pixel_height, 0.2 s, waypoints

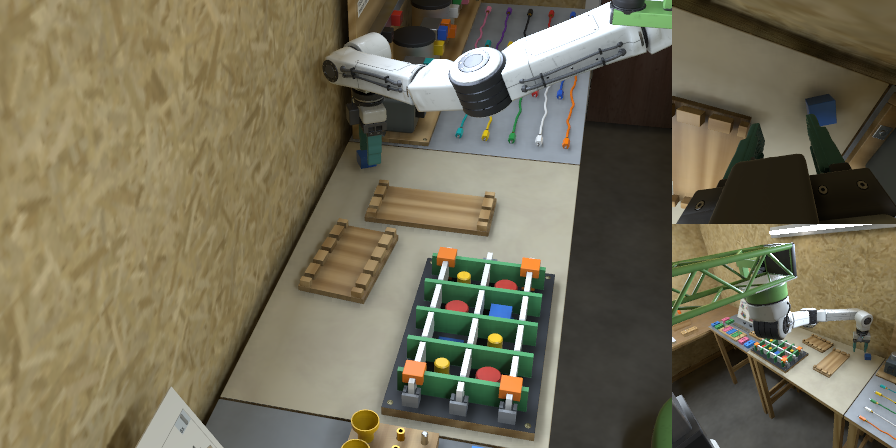R 29 1018 1669, 0 100 0, -22 0 97, 53. Base. Camera 1081, -3 59 81, 100 4 0

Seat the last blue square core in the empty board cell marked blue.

R366142059501504501500 B500500500
